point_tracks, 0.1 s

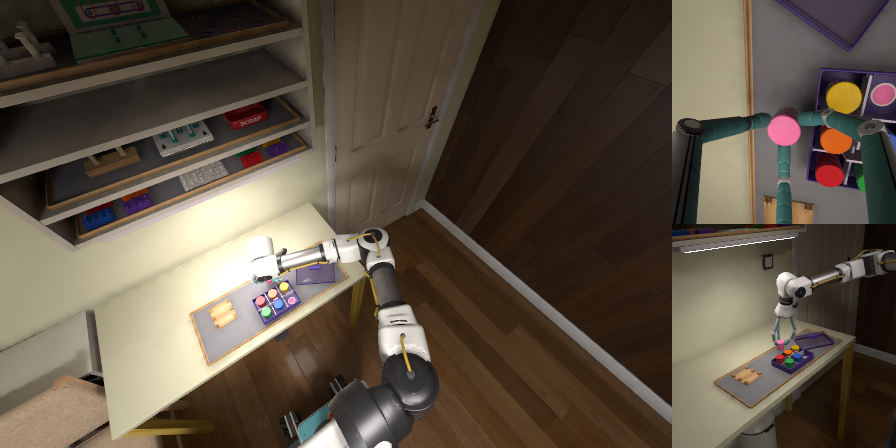R -285 226 1131, -14 49 86, 12 87 -47, 32, tips 0 -22 199, 20 12 199, -19 11 199. Camera 1112, 0 -60 -80
0: (265.1, 266.6, 1.028)
1: (267.7, 270.4, 1.144)
2: (267.6, 282.4, 1.119)
3: (0.000, -0.022, 0.199)
4: (0.020, 0.012, 0.199)
5: (-0.019, 0.011, 0.199)

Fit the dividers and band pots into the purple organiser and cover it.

0: (272.5, 269.0, 0.989)
1: (273.8, 275.2, 1.100)
2: (274.8, 284.0, 1.082)
3: (0.000, -0.013, 0.197)
4: (0.009, 0.004, 0.195)
5: (-0.009, 0.005, 0.196)
